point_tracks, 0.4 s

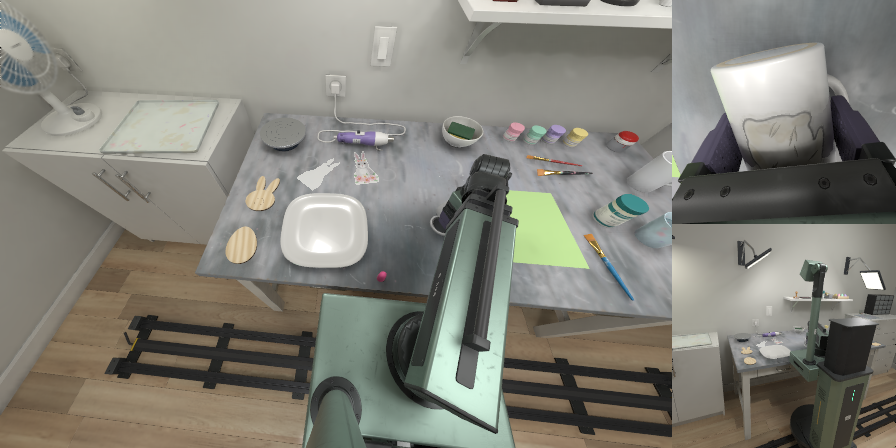R 372 -15 685, 3 62 79, -97 20 -12, 84. Base. Head 6 59. Camera 622, 0 -52 -85
0: (475.8, 189.2, 0.590)
1: (472.9, 214.8, 0.691)
2: (441.8, 221.7, 0.678)
base: (0.000, 0.000, 0.000)
head: (0.100, 1.024)

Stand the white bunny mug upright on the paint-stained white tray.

0: (478.5, 186.0, 0.579)
1: (473.6, 212.8, 0.680)
2: (445.0, 219.1, 0.668)
